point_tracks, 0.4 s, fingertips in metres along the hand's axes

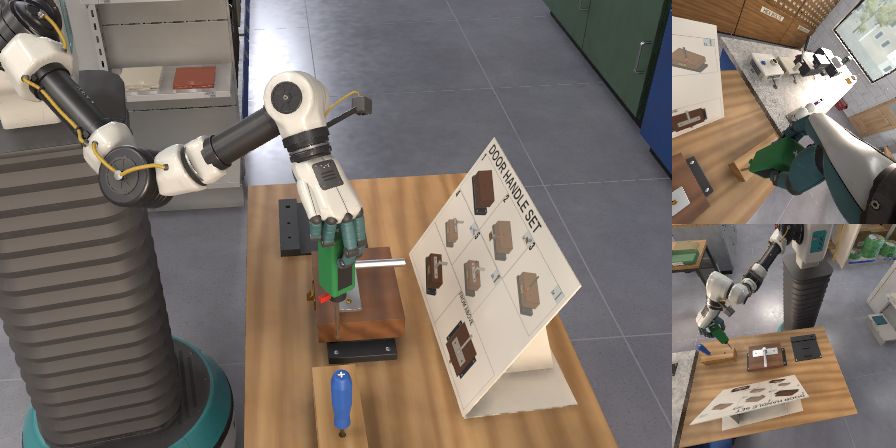R 3 35 1129, -3 82 58, 51 51 -69, 36, tips 13 19 124, 23 70 125, 6 71 126, -10 43 56, -22 42 51. Base. Camera 1010, -1 -80 -60
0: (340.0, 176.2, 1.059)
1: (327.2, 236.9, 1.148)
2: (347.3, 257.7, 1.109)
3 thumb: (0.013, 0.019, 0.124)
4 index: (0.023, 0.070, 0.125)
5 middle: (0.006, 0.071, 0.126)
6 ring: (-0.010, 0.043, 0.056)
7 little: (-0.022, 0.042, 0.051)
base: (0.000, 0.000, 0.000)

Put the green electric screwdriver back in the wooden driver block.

0: (340.3, 195.7, 1.031)
1: (332.8, 257.7, 1.118)
2: (339.7, 275.8, 1.086)
3 thumb: (0.015, 0.049, 0.116)
4 index: (0.021, 0.056, 0.121)
5 middle: (0.005, 0.057, 0.121)
6 ring: (-0.010, 0.042, 0.056)
7 little: (-0.021, 0.041, 0.051)
